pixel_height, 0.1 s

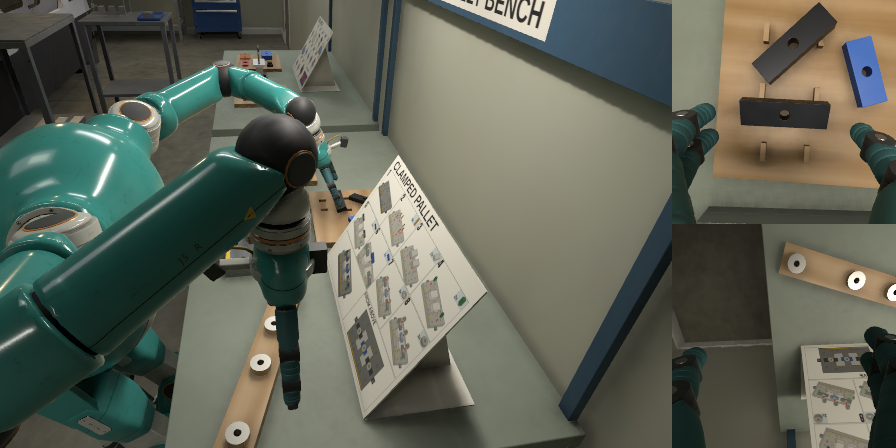R -45 403 350, 0 100 0, -17 0 99, 126, tips 0 -75 146, 12 74 147, -12 74 147. L 14 593 1042, 37 93 7, 16 1 -99, 112, tips 0 65 145, 12 -64 147, -12 -64 147. Base. Camera 663, 2 56 83, 100 -3 0

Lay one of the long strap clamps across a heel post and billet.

R285338260i500500500m500500500 L333188069499500500501t500500500i500500500m500500500 B500500500
